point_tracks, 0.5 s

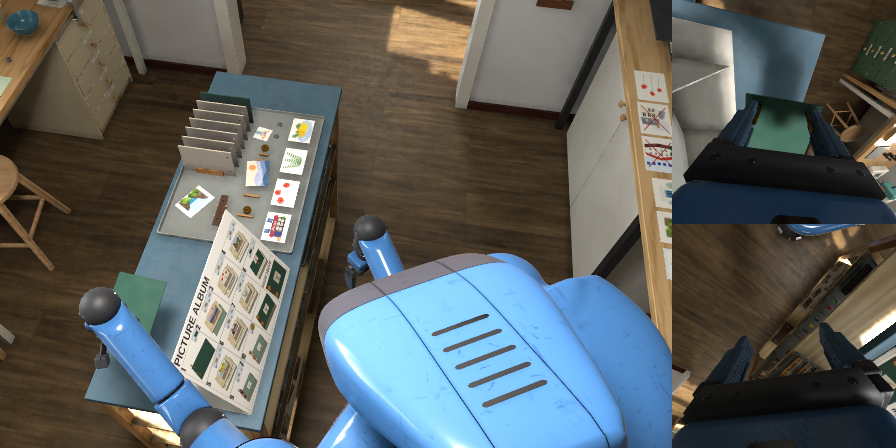R 80 135 1615, 0 54 84, -78 53 -34, 94. L -490 250 1352, -15 40 90, -97 -24 -6, 72. Base. Camera 1510, 1 -54 -84
0: (366.6, 250.5, 1.514)
1: (380.2, 261.1, 1.635)
2: (348.3, 284.5, 1.596)
10: (109.3, 319.4, 1.244)
11: (99.1, 328.4, 1.349)
12: (139.4, 337.6, 1.355)
base: (0.000, 0.000, 0.000)

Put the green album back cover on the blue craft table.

0: (366.7, 250.3, 1.515)
1: (380.2, 261.0, 1.636)
2: (348.3, 284.4, 1.596)
10: (109.4, 319.1, 1.244)
11: (100.4, 328.4, 1.350)
12: (138.4, 337.0, 1.355)
base: (0.051, -0.079, 0.031)
